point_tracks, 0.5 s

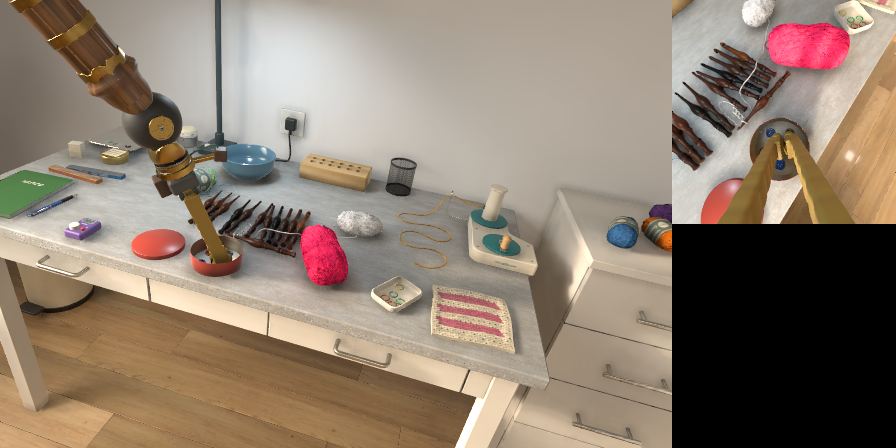R -253 66 940, 19 76 63, 47 49 -73, 3. Camera 582, 12 -86 -50
0: (196.9, 210.7, 0.865)
1: (216.8, 250.8, 0.949)
2: (219.7, 256.5, 0.932)

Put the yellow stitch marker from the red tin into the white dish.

0: (197.9, 185.2, 0.836)
1: (218.6, 229.2, 0.919)
2: (221.2, 234.0, 0.904)
